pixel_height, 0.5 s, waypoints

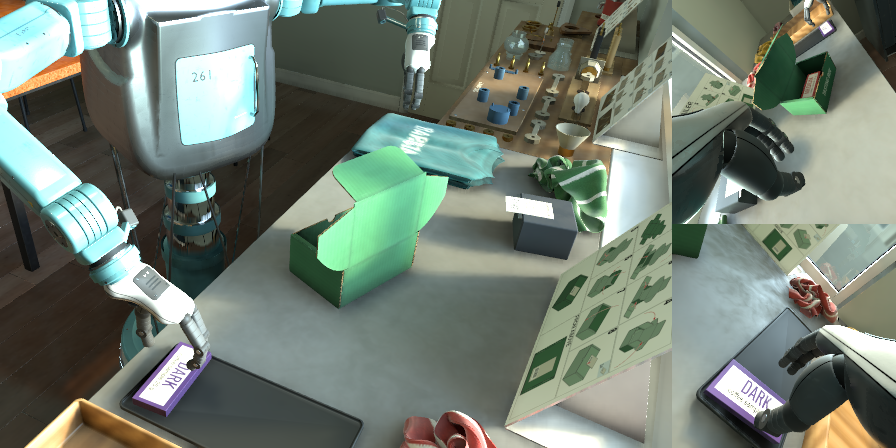R -182 615 584, 0 100 0, 93 0 -36, 62, tips 15 8 125, 21 85 125, 4 86 125. L 194 464 1203, -1 100 0, -1 0 100, 26, tips 15 -26 124, 21 -67 125, 4 -68 125. Base. Camera 688, 4 55 83, 100 -8 0

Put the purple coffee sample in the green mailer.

R173372020500500501500t500500500i500500500m500500500 L407099224500500500501t500500500i500500500m500499500 B500500500
